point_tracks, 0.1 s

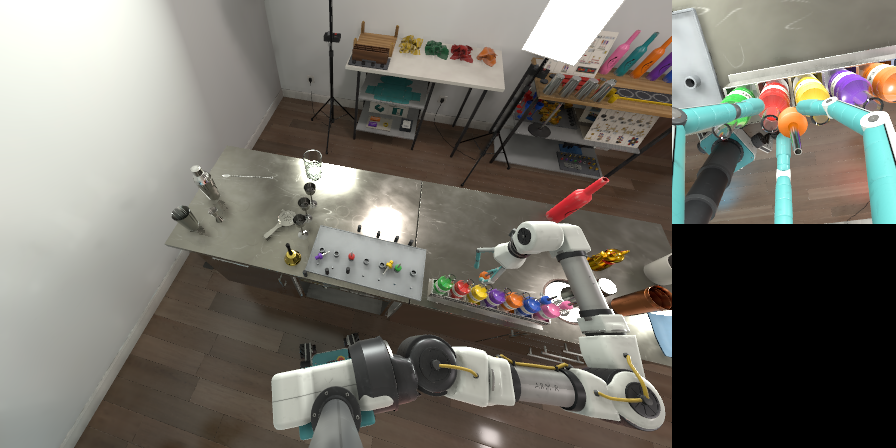R 535 177 936, 0 50 87, 57 71 -41, 36, tips 0 -29 199, 19 10 202, -20 11 202. Base. Camera 1149, -1 -50 -87
0: (500.9, 259.4, 0.832)
1: (476.5, 266.0, 0.948)
2: (488.9, 278.1, 0.925)
3: (0.000, -0.029, 0.199)
4: (0.019, 0.010, 0.202)
5: (-0.020, 0.011, 0.202)
base: (0.000, 0.000, 0.000)

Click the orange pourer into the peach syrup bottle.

0: (524.2, 267.4, 0.820)
1: (498.5, 274.6, 0.932)
2: (508.1, 283.8, 0.915)
4: (0.016, 0.009, 0.201)
5: (-0.016, 0.010, 0.202)
